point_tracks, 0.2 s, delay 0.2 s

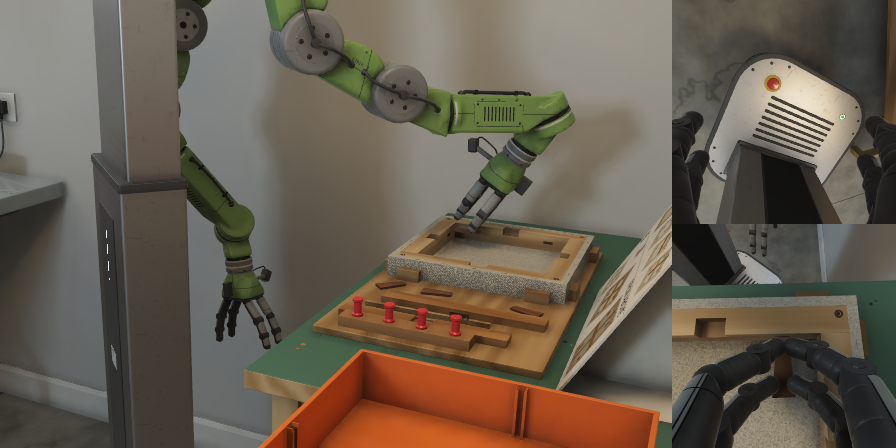R 257 -10 1572, -50 74 44, 42 -24 88, 0, tips 18 -6 146, 18 7 146, -18 10 147, -18 -12 147. L -194 250 1789, 11 98 15, 77 2 -64, 126, tips 18 74 147, 18 -74 147, -18 -74 147, -18 74 147. Base. Camera 1308, 2 -96 -28
0: (504.2, 170.2, 1.519)
1: (465.9, 219.0, 1.563)
2: (468.8, 216.6, 1.581)
3: (0.018, -0.006, 0.146)
4: (0.018, 0.007, 0.146)
5: (-0.018, 0.010, 0.147)
6: (-0.018, -0.012, 0.147)
10: (240.6, 283.3, 1.771)
11: (270.9, 339.8, 1.742)
12: (224.9, 332.7, 1.836)
13: (0.018, 0.074, 0.147)
14: (0.018, -0.074, 0.147)
15: (-0.018, -0.074, 0.147)
16: (-0.018, 0.074, 0.147)
base: (0.000, 0.000, 0.000)

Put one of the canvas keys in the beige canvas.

0: (501.8, 176.6, 1.522)
1: (464.0, 225.2, 1.567)
2: (466.9, 222.7, 1.585)
3: (0.018, -0.003, 0.145)
4: (0.018, 0.004, 0.145)
5: (-0.018, 0.004, 0.145)
6: (-0.018, -0.006, 0.145)
10: (240.5, 283.4, 1.770)
11: (270.8, 339.8, 1.741)
12: (224.8, 332.8, 1.836)
base: (0.000, 0.000, 0.001)
